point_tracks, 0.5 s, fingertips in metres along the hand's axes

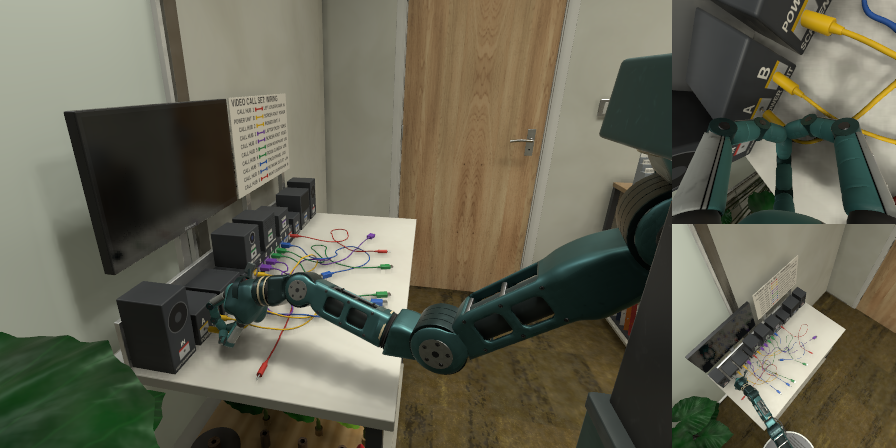R -250 236 825, -59 68 44, 76 65 2, 0, tips 0 -6 134, 9 5 137, -9 5 137. Base. Camera 535, -1 -94 -35
0: (247.9, 298.3, 0.772)
1: (217.4, 327.6, 0.825)
2: (224.5, 333.7, 0.825)
3 thumb: (0.000, -0.006, 0.134)
4 index: (0.009, 0.005, 0.137)
5 middle: (-0.009, 0.005, 0.137)
base: (0.000, 0.000, 0.000)

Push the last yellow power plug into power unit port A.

0: (245.4, 298.0, 0.773)
1: (215.2, 327.3, 0.826)
2: (222.2, 333.2, 0.826)
3 thumb: (0.000, 0.003, 0.127)
4 index: (-0.009, -0.005, 0.121)
5 middle: (0.009, -0.005, 0.121)
